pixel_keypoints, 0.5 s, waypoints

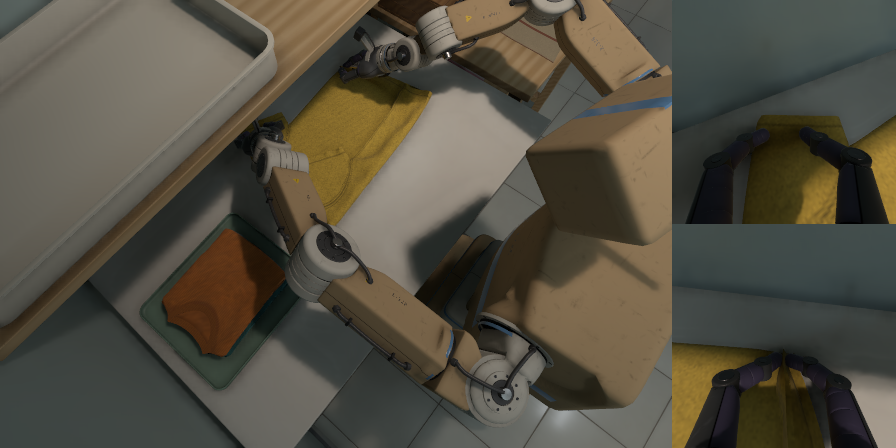R 21 -394 1019, -60 -16 78, 56 -79 26, 0, tips 0 -9 143, 0 8 143. L -189 -223 962, -28 -41 87, 90 -42 10, 34, tips 0 26 146, 0 -25 147. Base. Camera 826, -6 -35 -93

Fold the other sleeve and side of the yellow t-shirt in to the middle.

R539258503506271504509266502t500528482i500462472 L428380507430356506412368507t500500500i500500500 B500500500
